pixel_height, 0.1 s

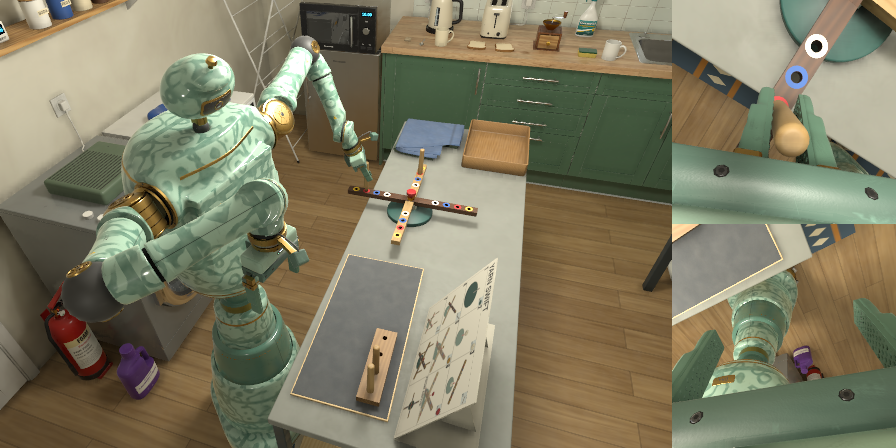R -139 685 619, 0 100 0, -52 0 -86, 110. L 88 991 1428, 42 91 2, 3 1 -100, 18. Base. Camera 1127, -2 65 76, 100 3 0

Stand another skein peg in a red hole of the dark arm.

L367175134500500500498 B500500500
